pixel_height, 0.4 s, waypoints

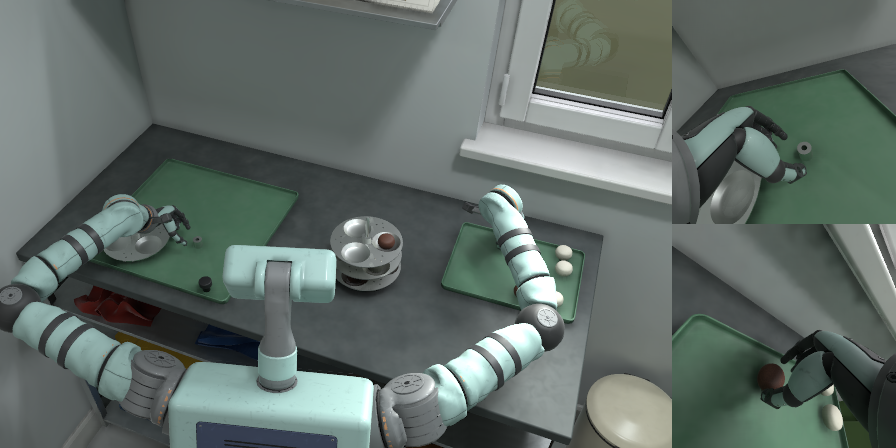R 409 1119 1144, 1 100 0, 70 0 72, 28, tips 13 11 104, 12 67 105, 6 36 62. L -366 1101 1146, 47 88 1, 1 0 -100, 27, tips 13 -12 104, 12 -67 106, 5 -36 62. Base. Camera 1155, 0 68 73, 100 0 0

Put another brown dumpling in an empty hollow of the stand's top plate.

R506240028500500500490t500506500i500492500m500500500 L184233054500500500501t499501500i500500500m500500500 B500500500
